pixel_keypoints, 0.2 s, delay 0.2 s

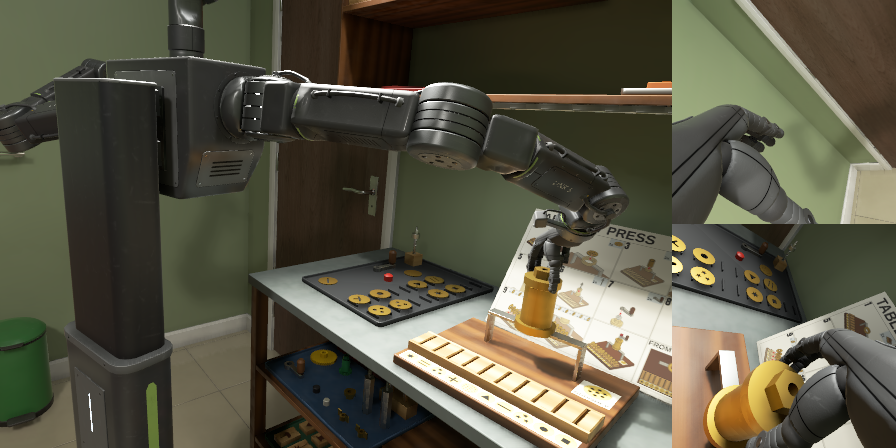R 384 102 832, -6 97 23, 3 -23 97, 70, tips 13 -2 104, 20 81 105, 6 81 105, -8 34 55, -19 34 48. L -618 -323 1413, 2 84 55, -23 54 -81, 81, tips 13 10 103, 18 -89 104, 3 -90 105, -11 -90 102, -24 -88 86. Base. Camera 1304, 6 -97 -24

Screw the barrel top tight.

R715485501717594498692566504t500500500i500501500m500501500r500500500l501500501 L294289500 B500500500
